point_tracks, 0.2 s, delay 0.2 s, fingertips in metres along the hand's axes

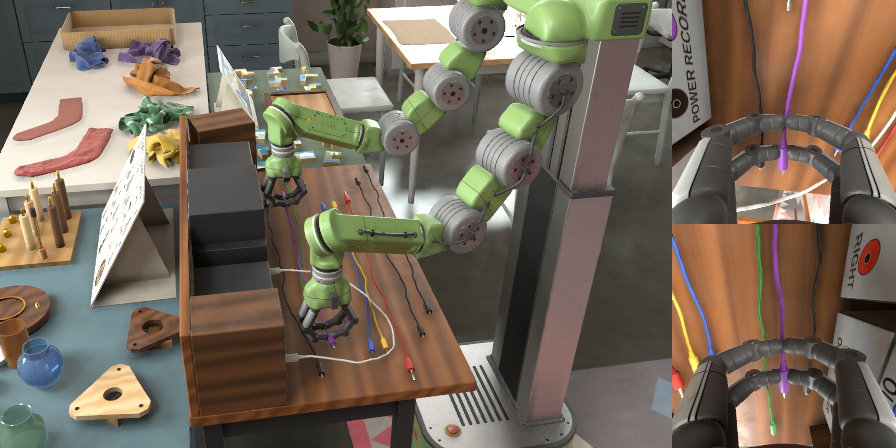R -138 -54 1932, -2 85 52, -98 9 -17, 0, tips 18 -8 131, 18 6 131, -18 10 129, -18 -11 129. L -19 230 1504, -1 85 53, 95 -16 27, 0, tips 19 8 131, 18 -6 131, -18 -10 129, -18 10 129. Base. Camera 1022, 1 -85 -53
0: (282.5, 162.5, 1.870)
1: (287.2, 202.5, 1.934)
2: (279.7, 203.1, 1.930)
3 thumb: (0.018, -0.008, 0.131)
4 index: (0.018, 0.006, 0.131)
5 middle: (-0.018, 0.010, 0.129)
6 ring: (-0.018, -0.011, 0.129)
10: (326.4, 287.2, 1.441)
11: (330.6, 332.6, 1.507)
12: (321.4, 334.5, 1.501)
13 thumb: (0.019, 0.008, 0.131)
14 index: (0.018, -0.006, 0.131)
15 middle: (-0.018, -0.010, 0.129)
16 ring: (-0.018, 0.010, 0.129)
base: (0.000, 0.000, 0.000)

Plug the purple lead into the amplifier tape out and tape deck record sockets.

0: (286.2, 149.7, 1.834)
1: (290.9, 190.3, 1.900)
2: (283.9, 191.9, 1.893)
3 thumb: (0.018, 0.008, 0.119)
4 index: (0.018, -0.019, 0.112)
5 middle: (-0.018, -0.012, 0.114)
6 ring: (-0.018, 0.011, 0.114)
10: (325.6, 274.3, 1.426)
11: (330.5, 321.6, 1.490)
12: (320.8, 321.8, 1.489)
13 thumb: (0.019, -0.008, 0.119)
14 index: (0.018, 0.018, 0.112)
15 middle: (-0.018, 0.011, 0.114)
16 ring: (-0.018, -0.011, 0.114)
